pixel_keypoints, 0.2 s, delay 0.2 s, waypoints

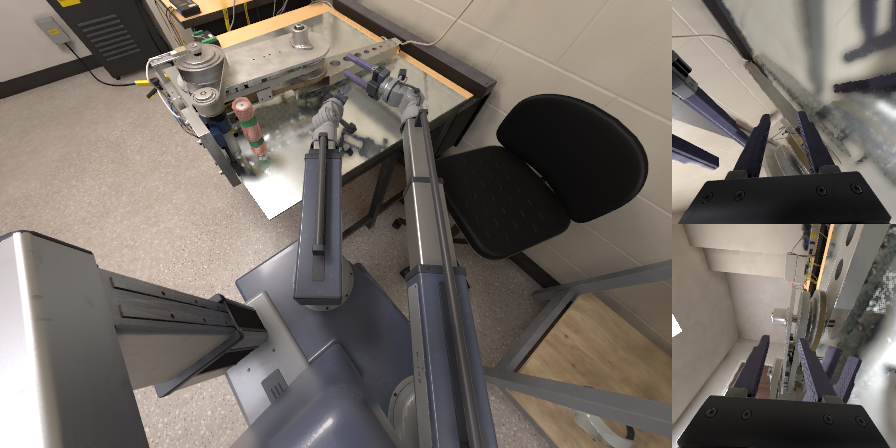R 42 -508 721, -78 -60 18, -8 38 92, 42. L 25 -462 797, 23 -72 66, -54 47 70, 40. Camera 1283, 0 -45 -89

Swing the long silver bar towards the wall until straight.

R543290499514246493511281505 L498324499501316500511294500
